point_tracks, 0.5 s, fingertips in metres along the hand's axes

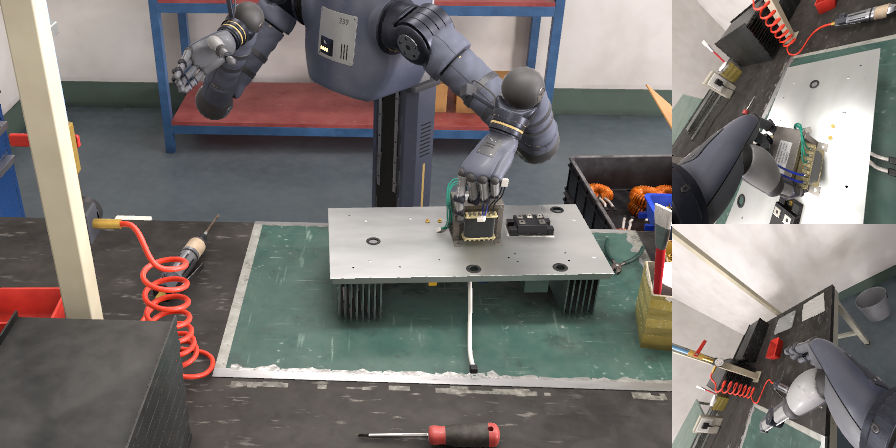R -268 -316 1705, 16 63 -76, -96 28 3, 96, tips 15 -12 123, 21 106 124, 4 106 125, -13 107 122, -28 104 102. L 250 -32 1492, 5 84 54, 68 -43 60, 52, tips 14 0 125, 16 -90 126, 6 -45 63, -10 -43 56, -22 -42 51. Camera 887, -1 -86 -50
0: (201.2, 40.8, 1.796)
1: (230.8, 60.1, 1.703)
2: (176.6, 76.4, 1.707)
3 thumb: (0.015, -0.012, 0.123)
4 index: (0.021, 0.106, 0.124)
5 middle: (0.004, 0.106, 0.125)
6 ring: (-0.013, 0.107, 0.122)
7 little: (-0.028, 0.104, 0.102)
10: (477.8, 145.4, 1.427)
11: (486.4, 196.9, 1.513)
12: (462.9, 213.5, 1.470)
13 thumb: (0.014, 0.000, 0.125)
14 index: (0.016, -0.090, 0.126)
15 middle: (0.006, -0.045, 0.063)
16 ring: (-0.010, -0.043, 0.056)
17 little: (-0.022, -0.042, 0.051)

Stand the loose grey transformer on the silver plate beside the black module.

0: (200.9, 40.5, 1.797)
1: (230.4, 59.6, 1.704)
2: (176.3, 76.1, 1.708)
10: (476.8, 147.1, 1.428)
11: (487.9, 196.4, 1.519)
12: (460.4, 216.5, 1.469)
13 thumb: (0.015, 0.011, 0.123)
14 index: (0.015, -0.104, 0.124)
15 middle: (0.006, -0.045, 0.071)
16 ring: (-0.010, -0.040, 0.063)
17 little: (-0.021, -0.039, 0.058)
